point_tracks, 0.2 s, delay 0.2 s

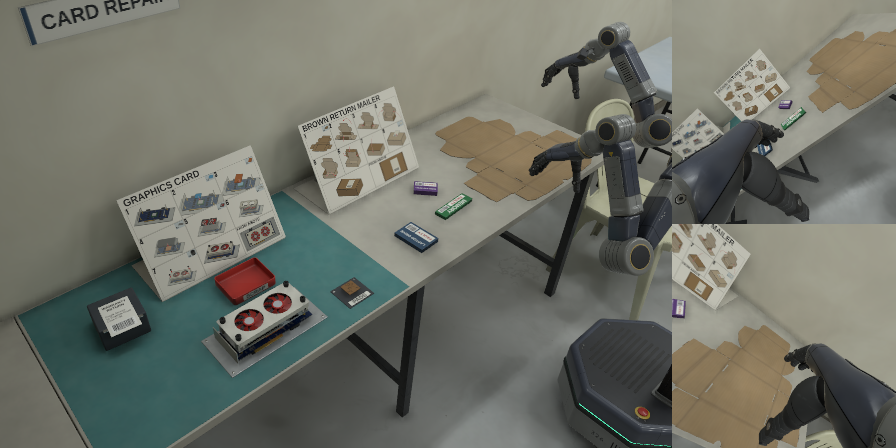R 723 -435 1901, 1 78 63, -64 -48 60, 96, tips 15 -12 123, 21 106 124, 4 106 125, -13 107 122, -28 104 102. L 598 -122 1594, 1 78 63, 64 48 -60, 96, tips 15 12 123, 21 -106 124, 4 -106 125, -13 -107 122, -28 -104 102. Base. Camera 1988, 0 -78 -63
0: (568.5, 52.4, 1.825)
1: (575.5, 94.4, 1.866)
2: (544.1, 82.0, 1.936)
3: (0.015, -0.012, 0.123)
4: (0.021, 0.106, 0.124)
5: (0.004, 0.106, 0.125)
6: (-0.013, 0.107, 0.122)
7: (-0.028, 0.104, 0.102)
10: (567.1, 139.3, 1.518)
11: (575.4, 187.2, 1.559)
12: (538.2, 168.6, 1.628)
13: (0.015, 0.012, 0.123)
14: (0.021, -0.106, 0.124)
15: (0.004, -0.106, 0.125)
16: (-0.013, -0.107, 0.122)
17: (-0.028, -0.104, 0.102)
base: (0.000, 0.000, 0.000)

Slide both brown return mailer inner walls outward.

0: (566.6, 50.0, 1.840)
1: (572.5, 91.7, 1.885)
2: (541.9, 78.5, 1.952)
10: (567.1, 139.3, 1.518)
11: (575.4, 187.2, 1.559)
12: (538.1, 168.6, 1.628)
